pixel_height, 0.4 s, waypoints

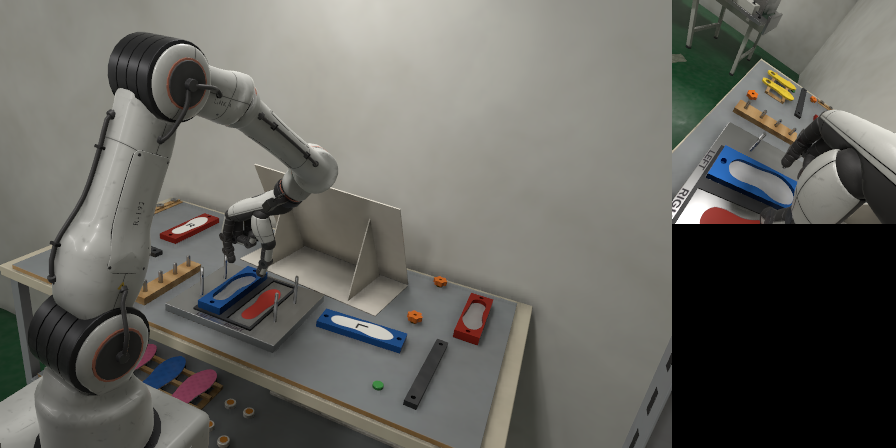R -143 559 1037, -2 100 1, -85 -2 53, 42, tips 21 23 177, 21 110 178, 9 62 103, -14 58 90, -31 57 81. Base. Camera 683, 4 39 92, 99 -11 0

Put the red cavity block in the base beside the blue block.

R279260149497551504499t500500500i500500500m500500502r500499504l501499504 B500500500
